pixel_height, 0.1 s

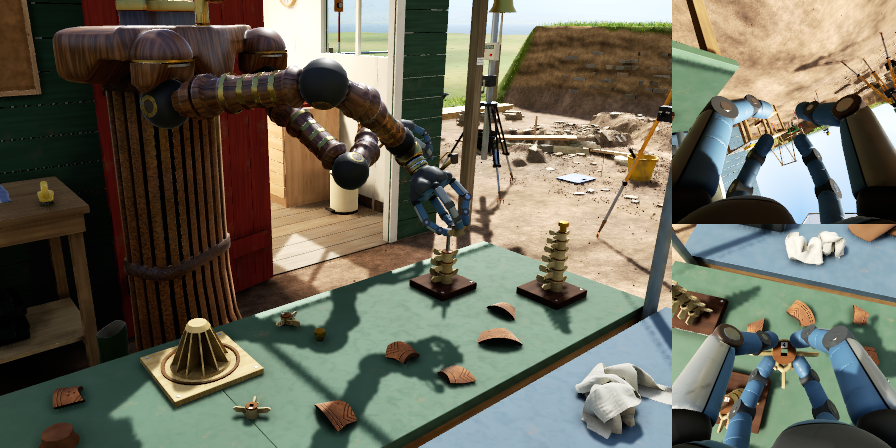R 323 514 1478, 52 71 -47, -85 48 -22, 31, tips 0 -24 178, 24 1 178, 1 26 178, -26 -1 179. L 320 465 2101, 74 64 21, -43 20 88, 48, tips 0 34 179, 34 0 179, 0 -34 179, -34 0 179. Base. Camera 769, 0 33 95, 100 0 0

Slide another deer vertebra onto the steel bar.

R455213272500508504485t500507497i488495495m496487494r513506494 L423156303500500500501t500500500i500500500m500500500r501500500 B500500500
